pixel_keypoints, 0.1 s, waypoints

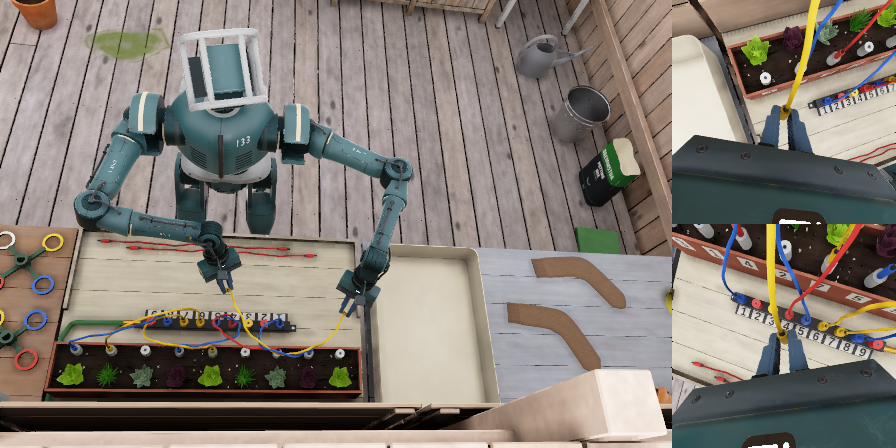R -321 185 1610, 8 75 66, -83 41 -37, 12. L 29 250 1585, -35 73 59, -87 -49 9, 12. Base. Camera 1775, 16 -45 -88

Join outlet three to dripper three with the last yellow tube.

R395565510407608503401612505 L528611498507652491514658492 B500500500
